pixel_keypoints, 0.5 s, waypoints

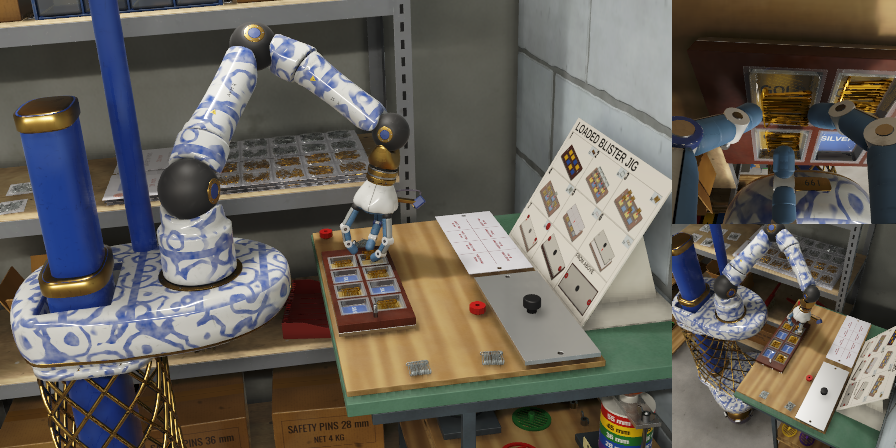R 62 51 1683, -18 92 34, -35 27 -90, 38, tips 0 -27 147, 25 15 147, -21 12 146. Base. Camera 766, -6 -92 -39

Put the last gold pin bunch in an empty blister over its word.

R540456501533531502524544499t500499500i501501500m499501500
